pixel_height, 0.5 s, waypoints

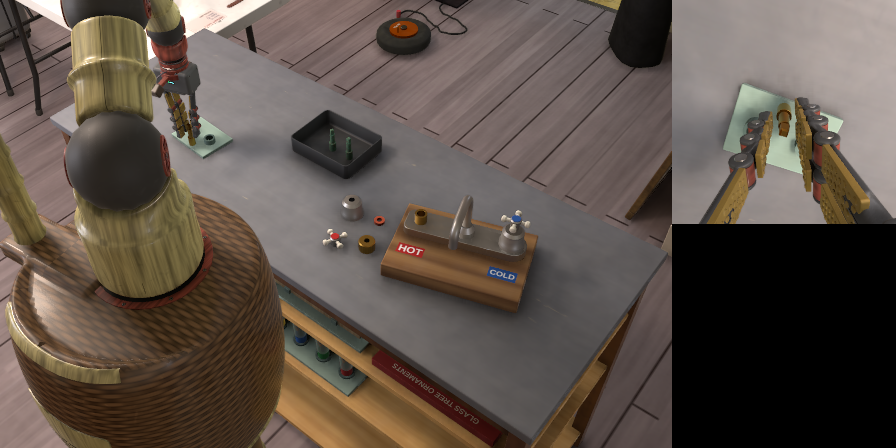R -399 1117 1412, 0 100 0, -93 0 38, 23. Base. Camera 1178, -3 72 69, 100 4 0

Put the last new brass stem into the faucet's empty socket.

R188126065501500500477 B500500500
